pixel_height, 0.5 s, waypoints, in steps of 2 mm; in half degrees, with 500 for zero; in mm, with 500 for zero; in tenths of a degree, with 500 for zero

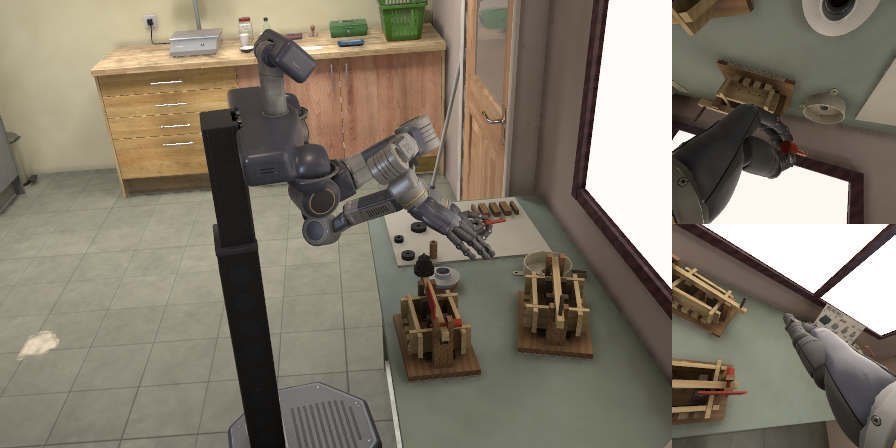R 184 758 1242, 0 100 0, 94 0 -34, 28, tips 56 104 74, 26 140 101, 5 154 102, -18 144 97, -39 121 88. L 358 903 1625, 90 11 42, -17 -80 58, 12, tips 15 -34 125, 24 -62 125, 6 -59 125, -10 -43 56, -22 -42 51. Base. Camera 1908, -3 48 88, 100 7 0

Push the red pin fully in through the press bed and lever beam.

R442251575500500500499t500500500i501503497m500499500r500500500l500502497 L491251469515558495488t502486496i498510497m500505498r500500500l501501501 B500500500
